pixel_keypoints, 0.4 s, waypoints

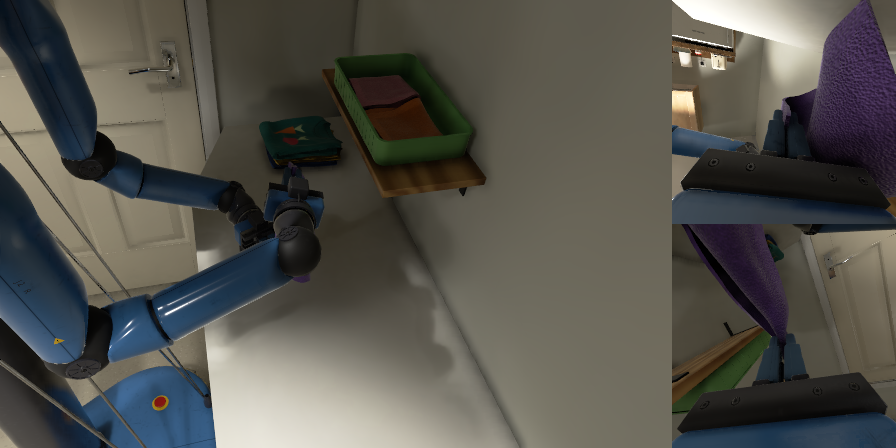R -82 -86 940, -10 -57 81, -96 -16 -23, 9. L -114 75 1074, 60 61 -51, 80 -39 47, 7. Base. Camera 1759, 7 -71 -70

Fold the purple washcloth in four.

R455482496461433498449428499 L417496501449546500441552503 B500500500
